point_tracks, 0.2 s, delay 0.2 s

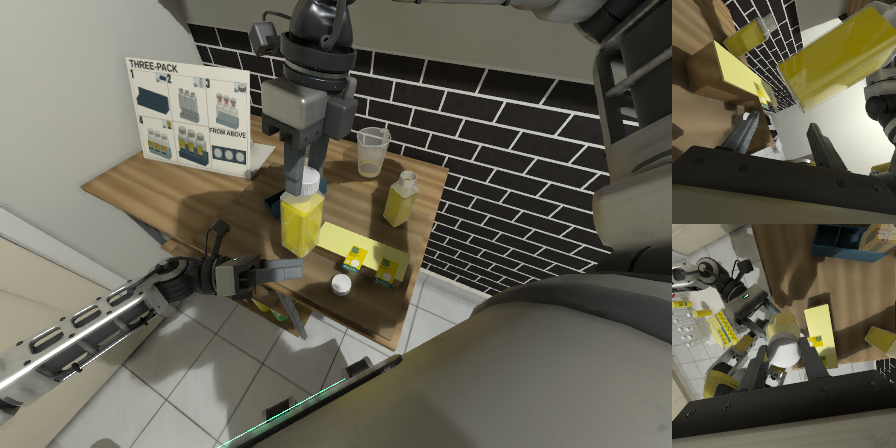R -44 -66 317, -19 66 72, 47 -58 66, 41. L -73 81 421, 99 -7 12, 13 2 -99, 68. Base. Head -24 52. Camera 499, 0 -62 -79
0: (314.8, 79.3, 0.230)
1: (290.4, 186.3, 0.296)
2: (315.3, 166.6, 0.337)
10: (227.2, 272.8, 0.406)
11: (294.1, 272.1, 0.377)
12: (296.3, 262.1, 0.464)
base: (0.000, 0.000, 0.000)
head: (-0.418, 0.908)

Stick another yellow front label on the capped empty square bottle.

0: (381.4, 58.0, 0.227)
1: (347.5, 171.6, 0.294)
2: (333.4, 149.1, 0.323)
10: (259.8, 287.0, 0.403)
11: (328.5, 269.0, 0.413)
12: (322.9, 289.9, 0.461)
